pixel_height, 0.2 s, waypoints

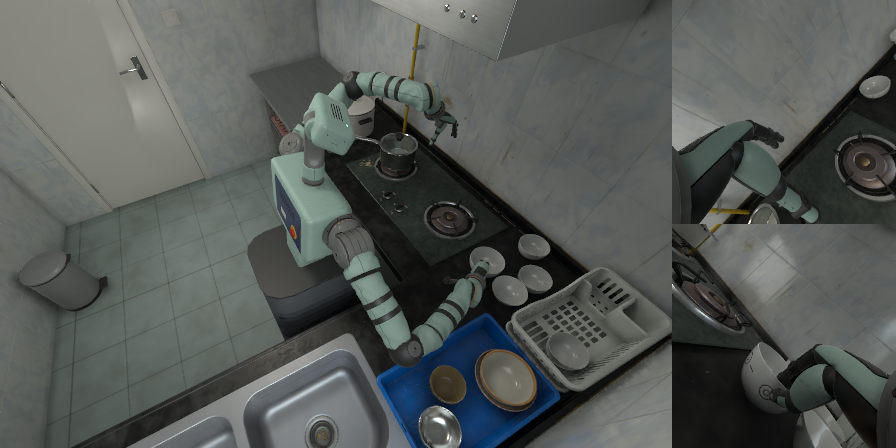R 470 1003 592, 35 86 38, 58 -51 63, 0, tips 13 33 103, 18 43 105, 4 43 105. L 337 658 917, 0 100 0, -90 0 -44, 81, tips 13 10 103, 18 -89 104, 3 -90 105. Base. Camera 1061, -4 77 64, 100 5 0

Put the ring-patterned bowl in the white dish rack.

R479270058500500500500t503522489i499485492m500492495 L442138402 B500500500
